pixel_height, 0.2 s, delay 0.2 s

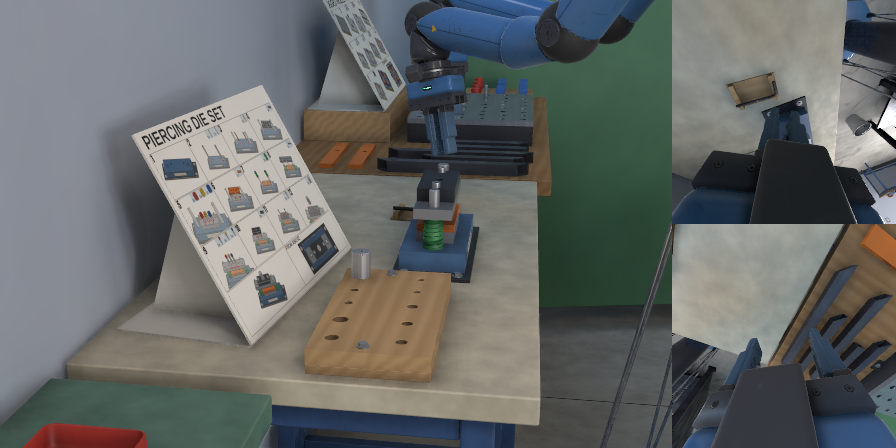R 217 356 2051, 0 100 0, -43 0 90, 70. L 190 384 1778, 14 96 -24, 77 -26 -58, 15. Base. Camera 513, 0 28 96, 100 1 0

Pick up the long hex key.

R443105157 L432161108492417489500 B500500500
